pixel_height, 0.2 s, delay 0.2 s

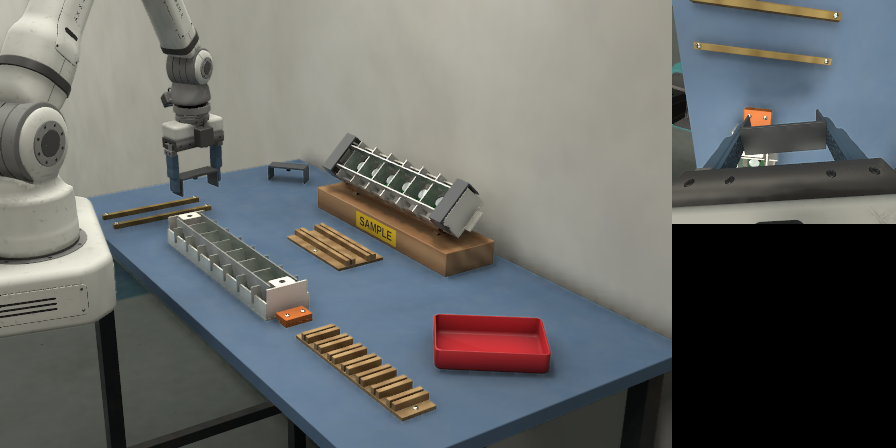R -270 571 1722, 0 100 1, 72 -1 70, 86. Base. Camera 670, 0 36 93, 100 0 0

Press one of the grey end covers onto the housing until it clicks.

R187199083499522500490 B500500500
